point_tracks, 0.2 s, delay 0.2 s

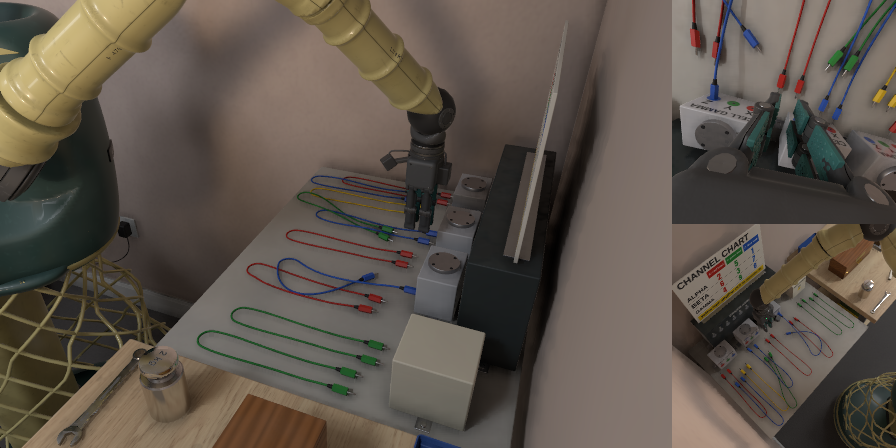R 170 -11 1082, -1 84 55, 38 -51 78, 20. Base. Camera 709, 0 -83 -55
0: (424.1, 164.8, 1.016)
1: (415.8, 222.4, 1.066)
2: (420.8, 212.6, 1.097)
base: (0.000, 0.000, 0.000)

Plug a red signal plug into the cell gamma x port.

0: (425.0, 163.4, 1.022)
1: (416.8, 220.6, 1.073)
2: (421.8, 210.8, 1.104)
base: (0.000, 0.000, 0.001)
